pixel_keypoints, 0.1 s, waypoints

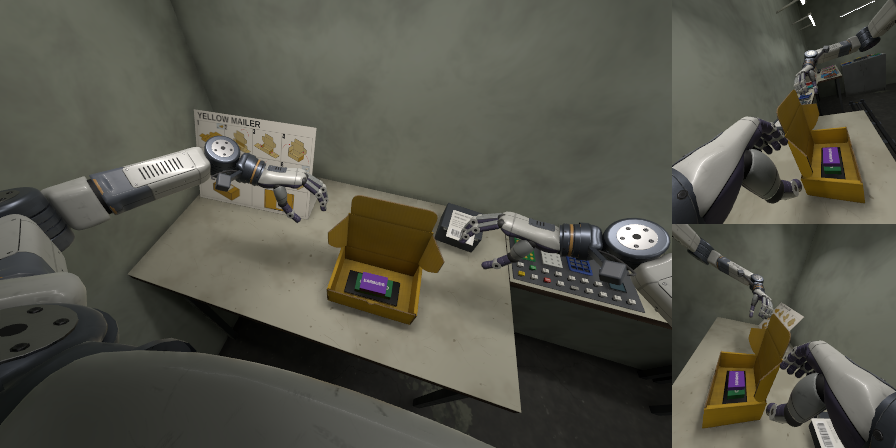R 300 57 554, -53 51 68, -62 -78 10, 54, tips 15 12 125, 21 82 125, 4 81 125, -12 82 122, -27 84 109. L -64 -30 623, 44 75 50, -89 41 19, 55, tips 15 -12 124, 21 -82 125, 4 -82 125, -13 -82 122, -27 -84 109. Head 18 52. Camera 1565, 0 -61 -79

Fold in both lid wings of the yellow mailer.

R710503539658568490638516527t500500500i500500500m500501500r500500500l500500500 L434416556452492500478462541t500500500i500501500m500499500r500500500l500500500
